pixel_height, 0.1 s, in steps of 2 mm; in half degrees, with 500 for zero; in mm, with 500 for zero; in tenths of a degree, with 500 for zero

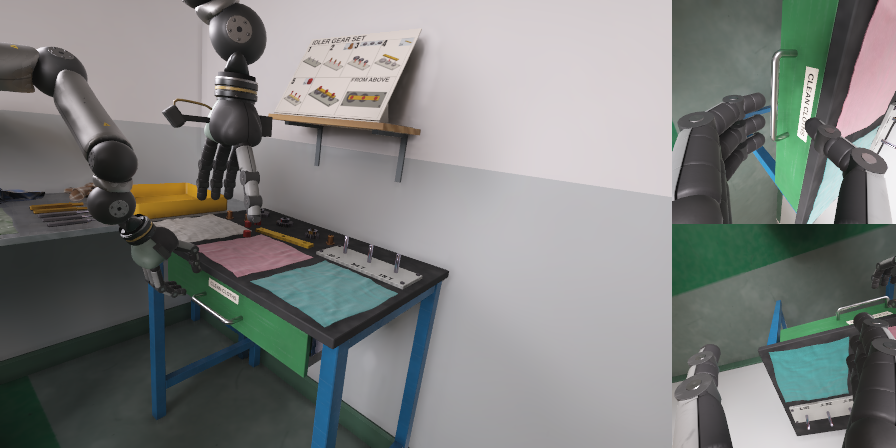R -149 119 531, 0 100 0, -62 0 78, 126, tips 0 -75 145, 23 74 147, 0 74 147, -23 74 147. L -311 360 741, 38 80 47, 52 -60 60, 39, tips 0 30 145, 23 -26 146, 0 -26 146, -23 -26 146. Base. Camera 1153, 3 25 97, 99 -11 0

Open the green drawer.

R232199517 L188285386502500497501t500500500i500499501m500499501r500499501
